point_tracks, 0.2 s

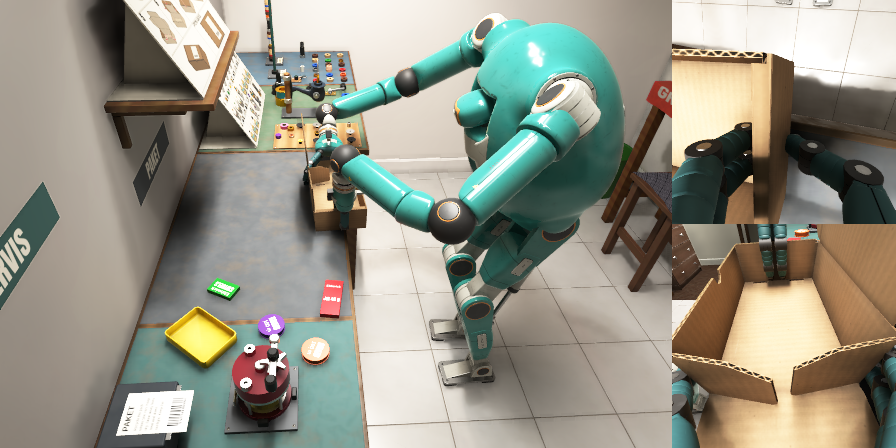R -13 -140 1450, 8 93 -36, -100 6 -7, 126, tips 0 -82 142, 12 82 142, -12 79 144. L 17 -4 1283, -2 62 78, 11 78 -62, 3, tips 0 8 142, 12 -12 145, -12 -12 146. Base. Camera 838, 0 -77 -63
0: (328.0, 143.7, 1.494)
1: (354.3, 176.4, 1.455)
2: (307.1, 178.7, 1.445)
3: (0.000, -0.082, 0.142)
4: (0.012, 0.082, 0.142)
5: (-0.012, 0.079, 0.144)
10: (342.8, 191.9, 1.189)
11: (341.7, 224.9, 1.276)
12: (340.7, 218.3, 1.290)
13: (0.000, 0.008, 0.142)
14: (0.012, -0.012, 0.145)
15: (-0.012, -0.012, 0.146)
base: (0.000, 0.000, 0.000)

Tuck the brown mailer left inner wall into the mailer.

0: (329.4, 143.3, 1.496)
1: (354.2, 176.6, 1.455)
2: (306.9, 177.6, 1.449)
3: (0.000, -0.080, 0.142)
4: (0.012, 0.079, 0.143)
5: (-0.012, 0.078, 0.144)
10: (337.9, 191.5, 1.189)
11: (337.4, 224.1, 1.277)
12: (336.9, 218.4, 1.289)
13: (0.000, -0.005, 0.136)
14: (0.012, 0.002, 0.139)
15: (-0.012, 0.004, 0.138)
